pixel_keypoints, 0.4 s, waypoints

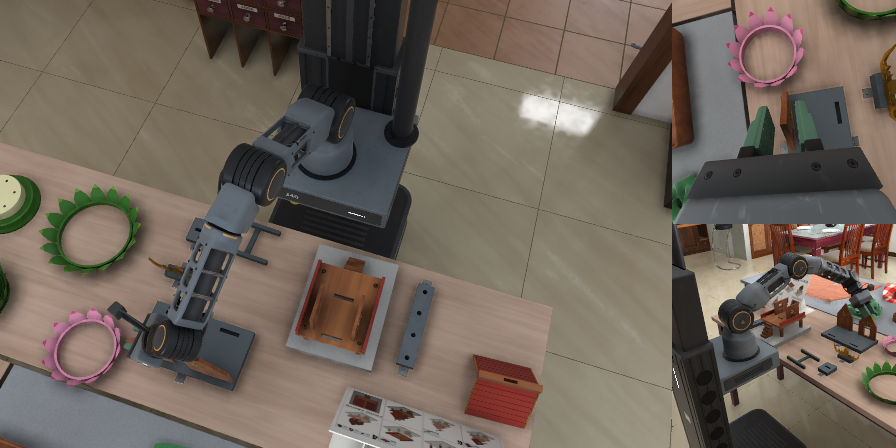R -413 243 1218, -64 14 76, 32 -85 42, 29. Base. Camera 2065, 0 -44 -90

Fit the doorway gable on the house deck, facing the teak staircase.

R329677529301693527310661527 B500500500
